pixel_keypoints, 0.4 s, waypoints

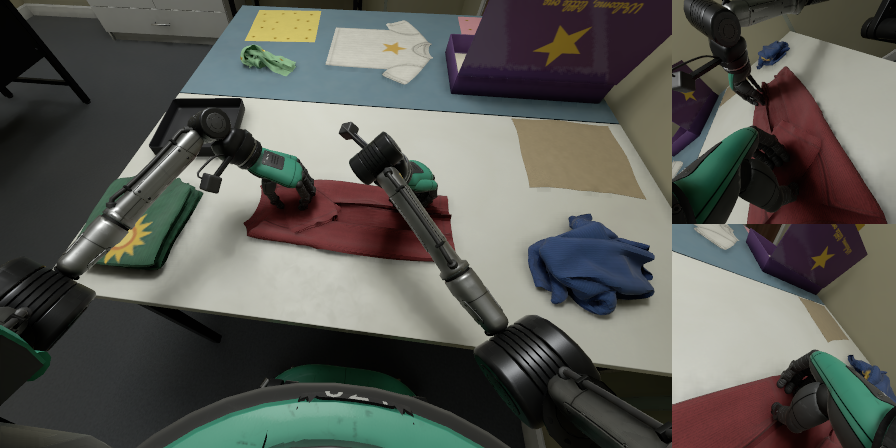R 147 -56 626, 4 52 85, 84 -48 26, 20, tips 15 29 124, 21 65 126, 4 64 125, -13 65 122, -27 67 110. L -97 -44 620, 4 54 84, -100 0 5, 31, tips 15 -23 125, 21 -69 125, 4 -69 125, -12 -71 122, -28 -73 109. Base. Head 6 51. Camera 1297, -1 -54 -84

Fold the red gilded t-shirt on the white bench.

R575401508557468504572452508t501500500i500499500m500501500r500500500l500500500 L442413499441472499467471500t500500500i501498501m500499500l500500500 B500500500
